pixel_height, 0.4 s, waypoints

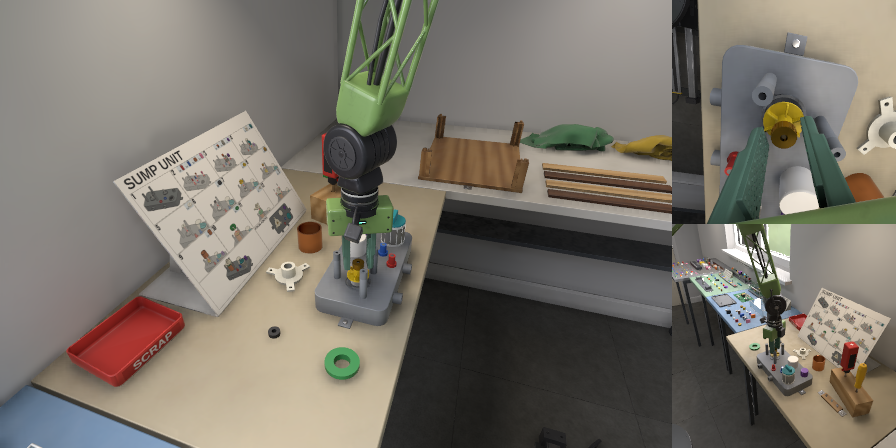R 34 468 590, 0 100 0, -100 0 -9, 32. Camera 546, -1 53 85, 100 2 0

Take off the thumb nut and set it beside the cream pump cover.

R357265078500574500500
